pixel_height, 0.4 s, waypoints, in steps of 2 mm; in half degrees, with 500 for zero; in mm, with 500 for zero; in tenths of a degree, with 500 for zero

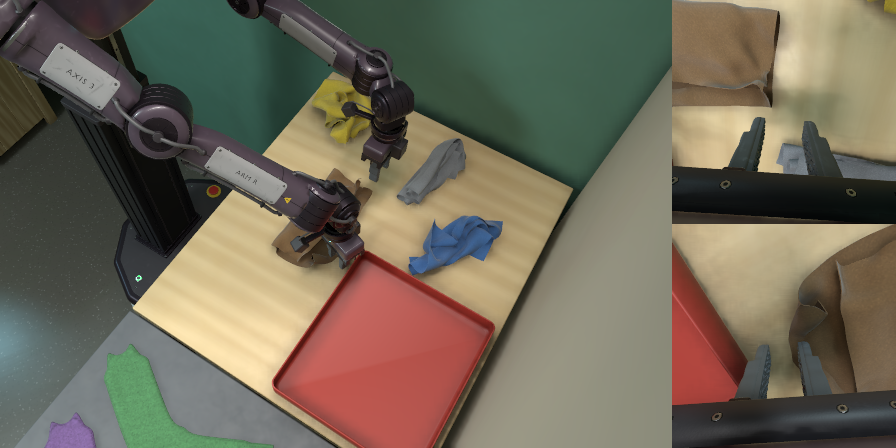R 30 1141 550, 3 100 -2, -61 4 79, 26. L 118 1085 738, -4 100 -6, 53 7 84, 36. Base. Camera 1957, 2 88 48, 100 -2 0

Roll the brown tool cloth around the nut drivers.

R339259408499486501497 L378168436 B500500500
